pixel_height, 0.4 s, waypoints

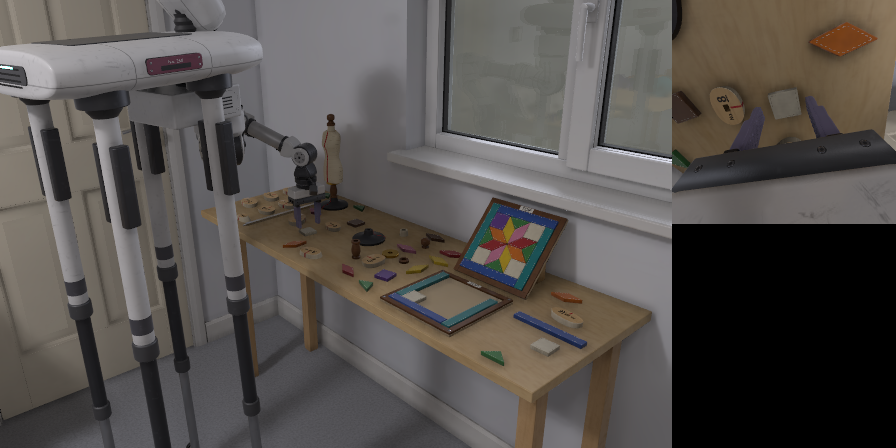R -115 699 1819, 0 100 0, -85 0 -53, 59. Base. Camera 741, -1 36 93, 100 4 0

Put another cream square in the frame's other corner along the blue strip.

R306224029 B500500500
